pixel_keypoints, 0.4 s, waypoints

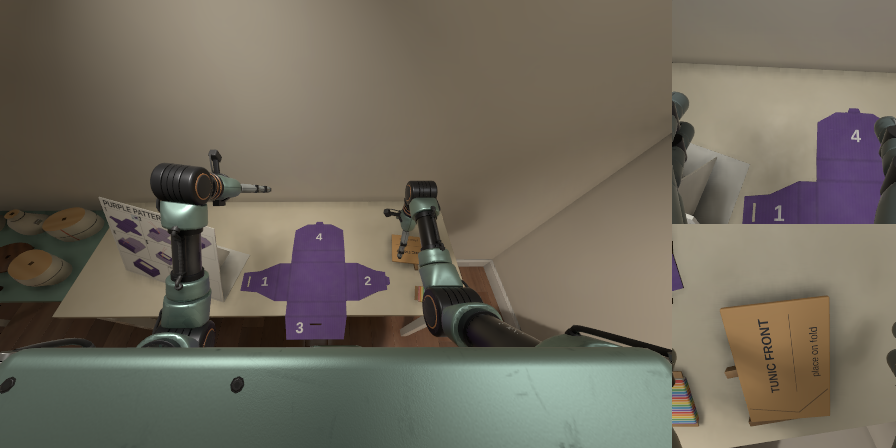R 238 40 827, 0 55 84, 19 -82 54, 126, tips 0 -85 140, 12 81 142, -12 81 142. L -269 -97 629, 0 -11 99, 100 0 0, 126, tips 0 75 145, 12 -74 147, -12 -74 147. Base. Head 0 57. Camera 817, 0 -54 -84

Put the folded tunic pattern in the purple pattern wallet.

R587503529578555527576504525t500498498i500506497m500505497 L382444500
